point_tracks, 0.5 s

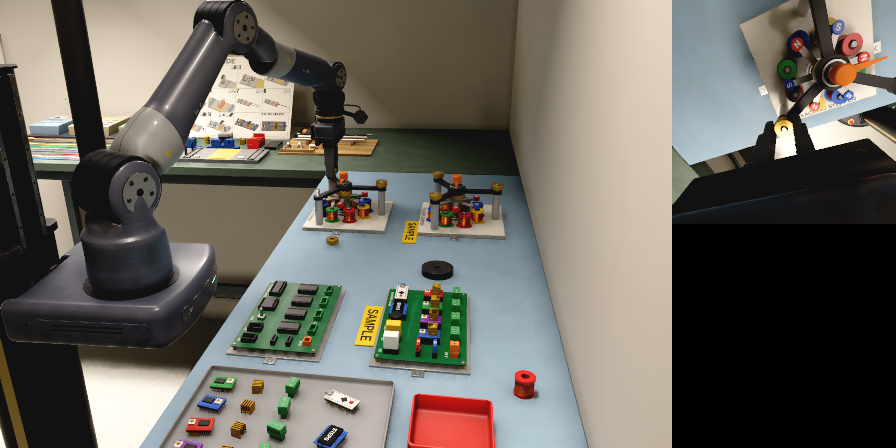R -10 -132 1552, 4 93 37, -24 37 -90, 25. Base. Camera 540, -3 -93 -37
0: (328.9, 120.0, 1.508)
1: (333.1, 166.1, 1.572)
2: (328.5, 171.5, 1.532)
base: (0.000, 0.000, 0.000)

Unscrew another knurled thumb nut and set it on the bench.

0: (328.3, 119.5, 1.508)
1: (327.2, 167.7, 1.558)
2: (333.8, 168.9, 1.546)
